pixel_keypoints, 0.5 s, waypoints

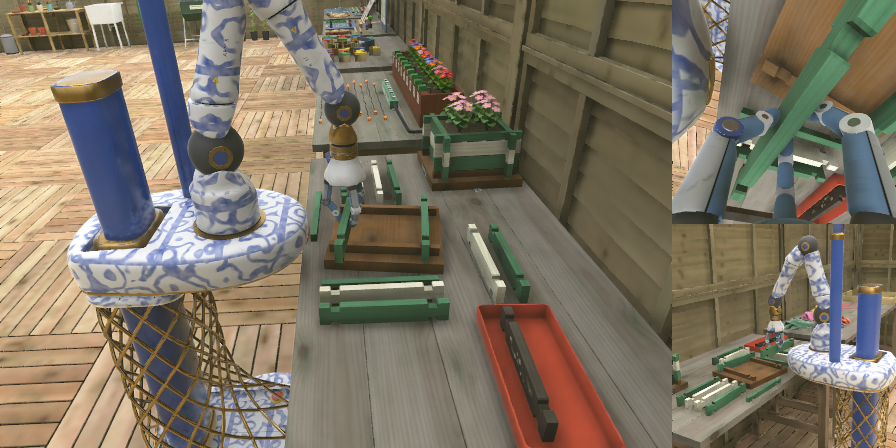R 24 -17 1088, 5 87 48, 99 3 -15, 28, tips 0 -13 148, 23 15 147, -21 15 147. Base. Camera 661, -5 -87 -49

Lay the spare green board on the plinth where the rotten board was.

R509400613504466607517466609t500516492i497489497m503490498 B500500500
